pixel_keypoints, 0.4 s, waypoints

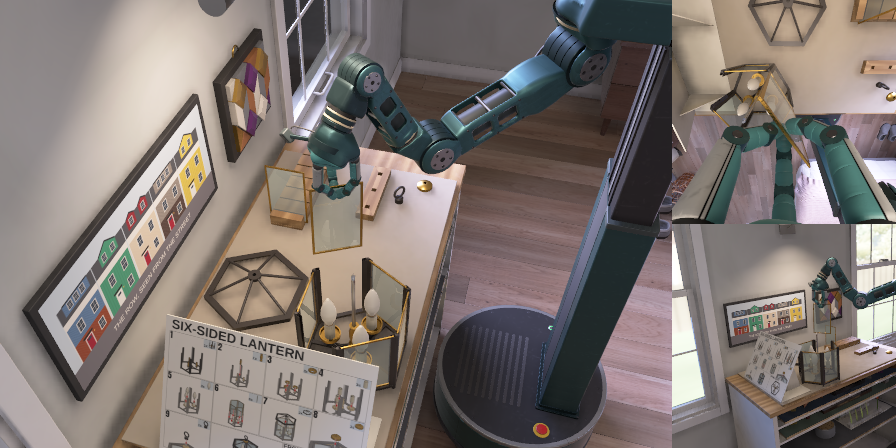R 0 -64 1297, 4 69 72, 74 -50 45, 0, tips 0 -7 151, 9 5 152, -6 3 151. Base. Camera 2116, -3 -70 -71

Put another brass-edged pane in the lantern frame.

R499395505496471502509458507t500517489i476486483m522487483 B500500500
